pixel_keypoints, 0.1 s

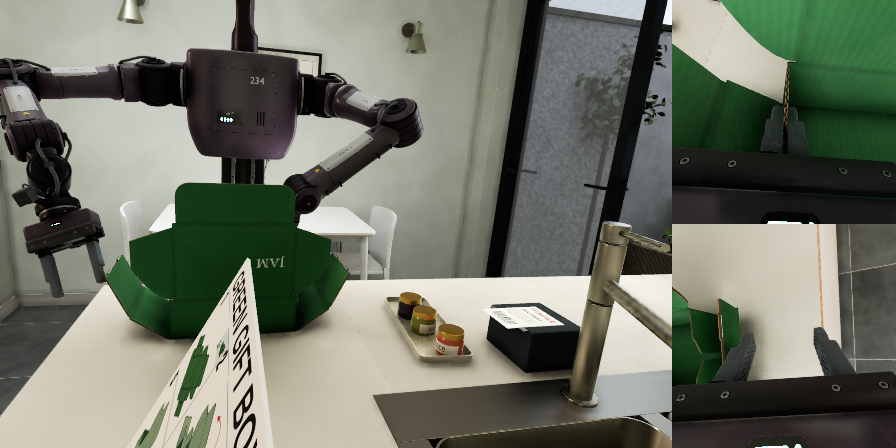R -449 103 743, 36 92 -17, -93 33 -17, 62. L -89 151 841, 17 78 -61, -96 0 -28, 2. Base. Camera 388, 7 -97 -22

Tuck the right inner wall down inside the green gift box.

R230492501270573501223597501 L448542500447617500461617502 B500500500
